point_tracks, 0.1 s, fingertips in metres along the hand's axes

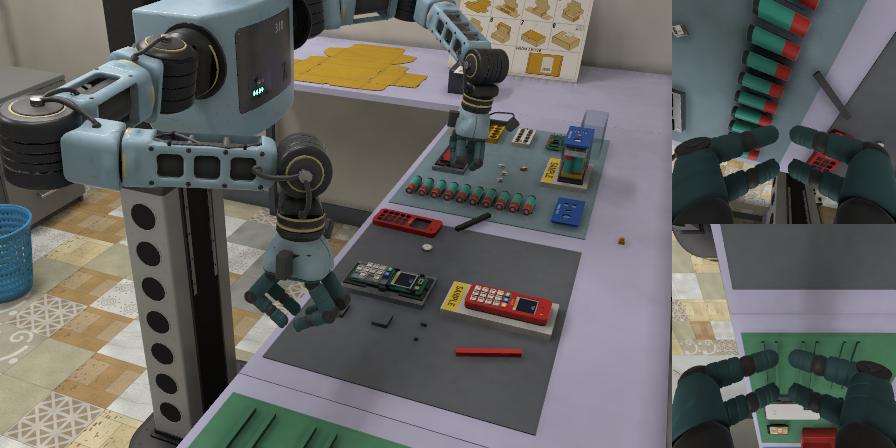R -51 134 937, -5 93 37, 92 19 -34, 7, tips 19 -12 110, 19 12 109, -19 12 109, -19 -12 109. L 258 -110 1482, -13 87 47, -5 47 -88, 8, tips 19 12 110, 19 -12 109, -19 -12 109, -19 12 109. Base. Camera 1492, 0 -88 -48
0: (298.9, 241.8, 0.892)
1: (286.2, 323.7, 0.942)
2: (305.2, 328.7, 0.933)
3 thumb: (0.019, -0.012, 0.110)
4 index: (0.019, 0.012, 0.109)
5 middle: (-0.019, 0.012, 0.109)
6 ring: (-0.019, -0.012, 0.109)
10: (473.2, 114.4, 1.426)
11: (461.2, 172.2, 1.470)
12: (459.7, 166.6, 1.495)
13 thumb: (0.019, 0.012, 0.110)
14 index: (0.019, -0.012, 0.109)
15 middle: (-0.019, -0.012, 0.109)
16 ring: (-0.019, 0.012, 0.109)
base: (0.000, 0.000, 0.000)

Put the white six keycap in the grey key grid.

0: (299.2, 241.6, 0.893)
1: (286.2, 323.6, 0.942)
2: (305.5, 328.7, 0.933)
3 thumb: (0.019, -0.013, 0.109)
5 middle: (-0.019, 0.011, 0.108)
10: (489.6, 104.4, 1.483)
11: (478.6, 160.5, 1.526)
12: (476.0, 155.3, 1.551)
13 thumb: (0.019, 0.013, 0.110)
14 index: (0.019, -0.013, 0.110)
15 middle: (-0.019, -0.011, 0.109)
16 ring: (-0.019, 0.011, 0.109)
